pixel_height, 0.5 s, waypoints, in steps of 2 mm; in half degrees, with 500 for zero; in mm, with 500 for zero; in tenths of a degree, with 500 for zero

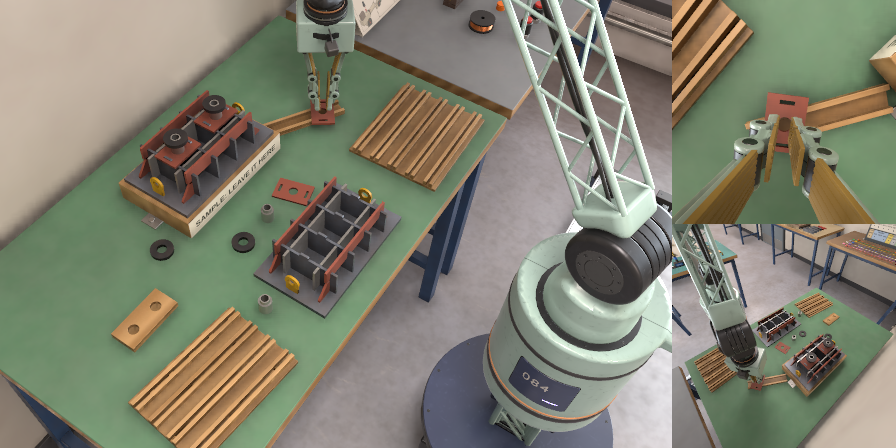R 7 1122 1211, 0 100 0, -100 0 -6, 14. Base. Camera 2001, 3 80 60, 100 -3 0

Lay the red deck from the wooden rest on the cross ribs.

R322098439500500500539 B500500500
